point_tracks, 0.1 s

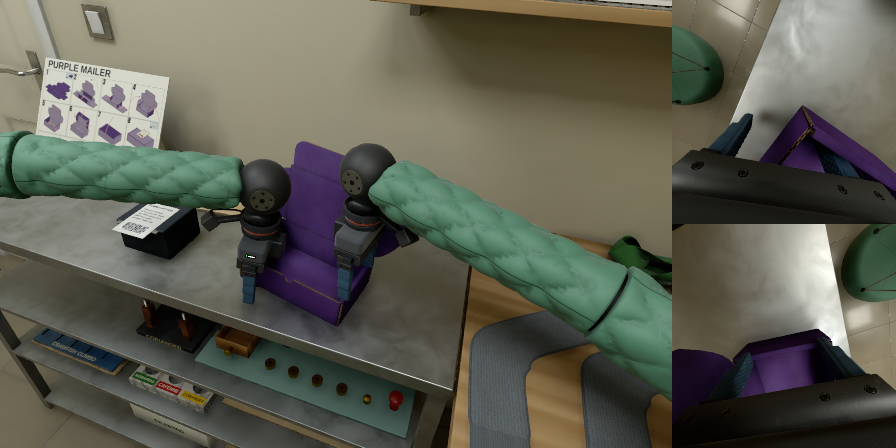R 38 93 718, -5 82 58, -47 49 -74, 90. L -153 106 760, -18 79 58, 11 -57 81, 84. Base. Camera 563, 5 -82 -57
0: (362.1, 220.1, 0.649)
1: (368.4, 257.9, 0.758)
2: (342.3, 293.7, 0.677)
10: (259.1, 229.0, 0.690)
11: (262.1, 260.9, 0.802)
12: (247.1, 298.3, 0.717)
base: (0.000, 0.000, 0.000)

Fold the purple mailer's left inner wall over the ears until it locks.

0: (361.0, 229.5, 0.660)
1: (368.1, 265.7, 0.769)
2: (341.8, 301.7, 0.688)
10: (255.8, 228.1, 0.692)
11: (258.8, 260.0, 0.804)
12: (243.9, 297.2, 0.719)
base: (0.000, 0.000, 0.001)
